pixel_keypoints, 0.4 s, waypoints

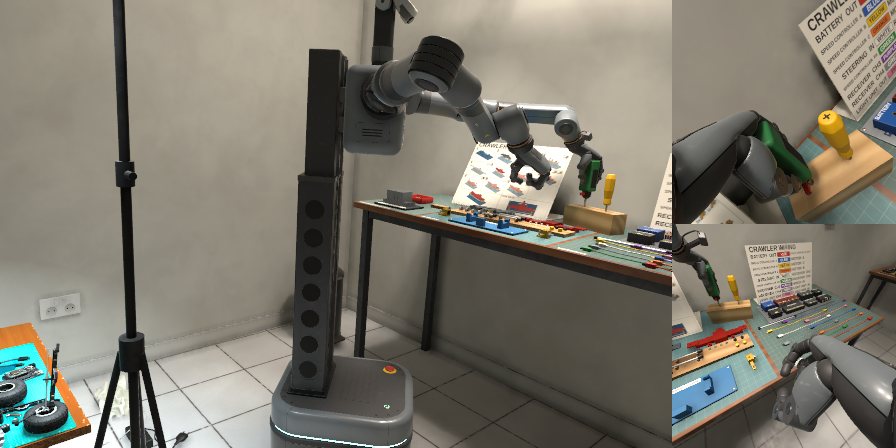R 526 -108 1384, -10 70 70, 96 24 -11, 6, tips 17 30 108, 25 63 109, 6 43 75, -13 40 67. L 885 -154 1740, 2 98 17, -92 9 -38, 35, tips 18 -18 123, 26 -70 124, 6 -69 124, -16 -87 121. Base. Camera 1135, 5 -98 -21

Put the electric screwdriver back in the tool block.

R703389499680439500692443499t499500500i500500500m500500500r500500500 L751384501745437503754435499t504462488i498524492m500514495r500500500 B500500500
